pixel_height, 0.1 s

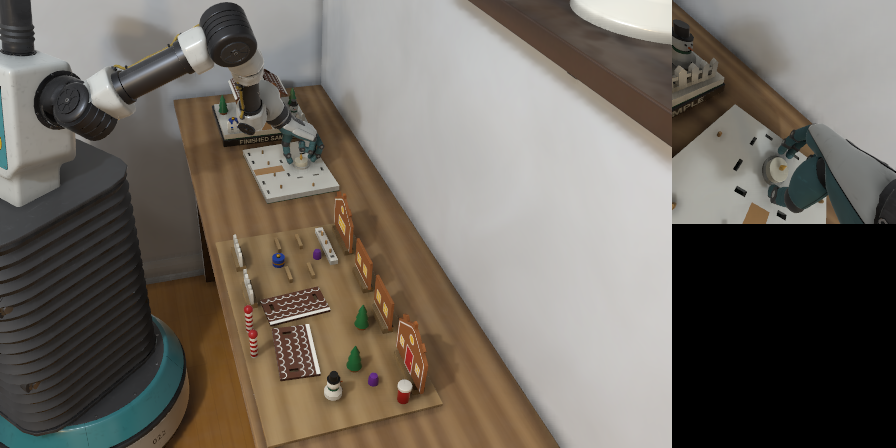R -65 914 1498, 0 100 -1, 94 0 35, 46, tips 14 17 125, 24 77 126, 6 79 126, -10 41 59, -22 42 54. Base. Camera 955, 2 60 80, 100 -3 0

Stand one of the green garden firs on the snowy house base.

R304149067500503499495t501503500i500496500m501495500r500499507l501497506 B500500500
